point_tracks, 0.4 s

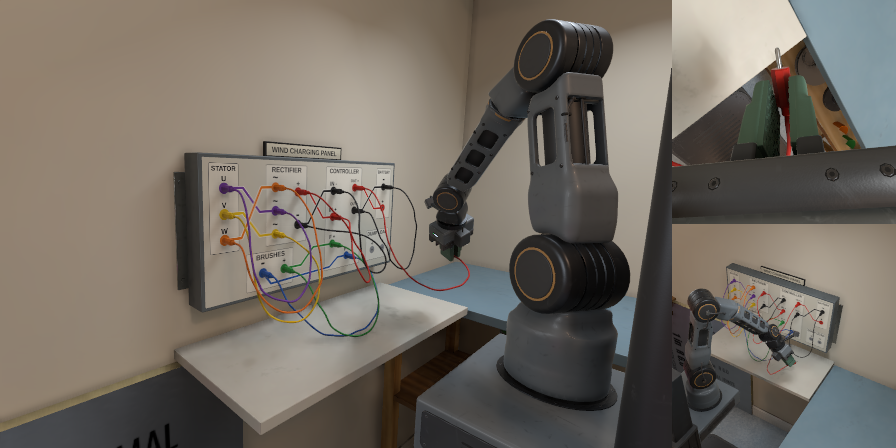R 293 71 949, 17 76 63, 86 -43 28, 12. Base. Camera 378, 3 -99 -15
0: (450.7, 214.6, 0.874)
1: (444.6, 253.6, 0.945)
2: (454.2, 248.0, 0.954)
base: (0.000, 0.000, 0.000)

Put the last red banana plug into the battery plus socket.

0: (445.1, 192.5, 0.853)
1: (439.9, 228.6, 0.938)
2: (444.3, 223.7, 0.946)
